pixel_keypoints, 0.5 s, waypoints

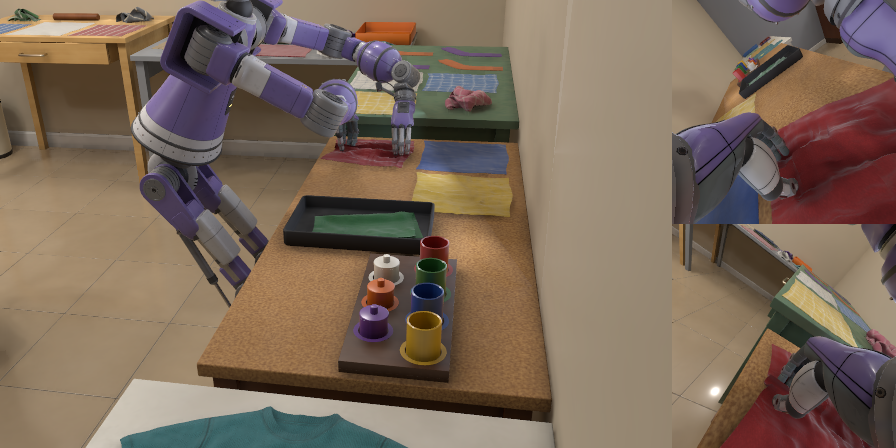R 23 -242 2152, 3 90 44, 28 -43 86, 17, tips 15 32 124, 21 64 125, 4 65 125, -12 62 121. L 185 -226 2082, 2 90 43, 13 -43 89, 36, tips 15 -22 124, 21 -72 125, 4 -73 125, -12 -73 122. Base. Camera 1541, -2 -90 -44

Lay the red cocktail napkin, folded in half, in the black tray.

R505327501506384504507381497t503527489i499483495m500490497r500496500 L562325504562378506561389499t500509500i500491500m500492500r500492500
